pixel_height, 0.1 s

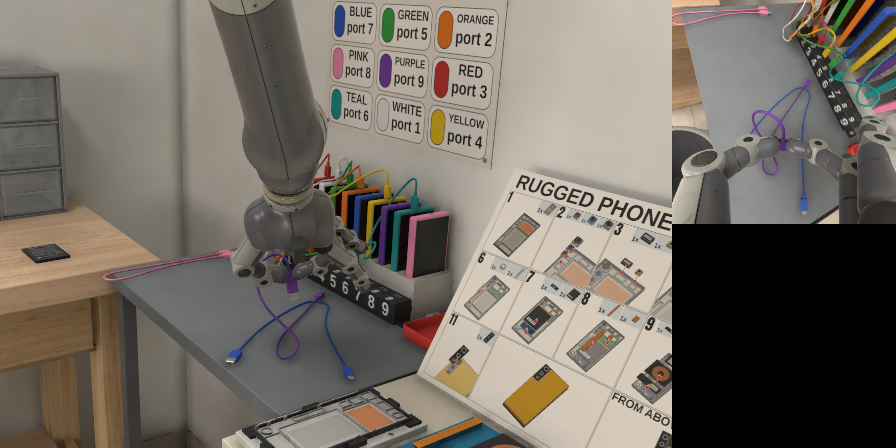R -47 372 982, 1 82 58, 97 -15 20, 7, tips 0 -17 158, 30 106 172, 0 13 160, -30 95 176. Base. Camera 473, 1 29 96, 100 -4 0

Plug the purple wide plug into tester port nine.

R297276101508516501493t500512493i500502499m500483489r500500500 B500500500
